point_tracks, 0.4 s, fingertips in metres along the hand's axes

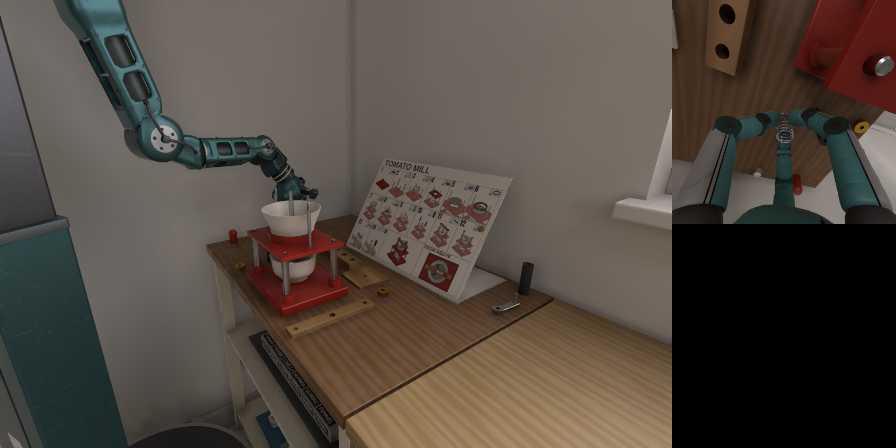R -128 17 1007, 2 95 32, -92 14 -35, 14, tips 0 -15 151, 13 8 152, -13 8 152. Base. Camera 420, -1 -95 -32
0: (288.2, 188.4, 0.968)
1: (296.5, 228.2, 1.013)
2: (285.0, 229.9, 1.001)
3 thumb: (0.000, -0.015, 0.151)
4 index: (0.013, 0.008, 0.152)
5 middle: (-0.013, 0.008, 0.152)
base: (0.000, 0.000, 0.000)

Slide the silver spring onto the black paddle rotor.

0: (264.1, 165.1, 0.921)
1: (271.2, 208.3, 0.963)
2: (263.9, 209.0, 0.957)
3 thumb: (0.000, -0.001, 0.144)
4 index: (-0.007, -0.004, 0.139)
5 middle: (0.007, -0.004, 0.139)
